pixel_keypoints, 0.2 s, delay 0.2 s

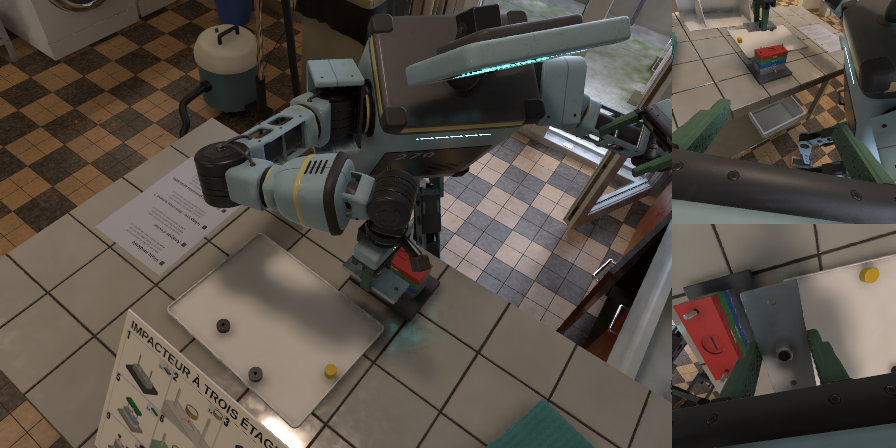R 75 92 953, -6 63 78, -63 58 -52, 50. L 564 -147 1012, -90 39 19, -20 -75 62, 110. Base. Camera 950, 6 -62 -78

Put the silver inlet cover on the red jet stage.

R572479542569525535553552542 L844349500 B500500500
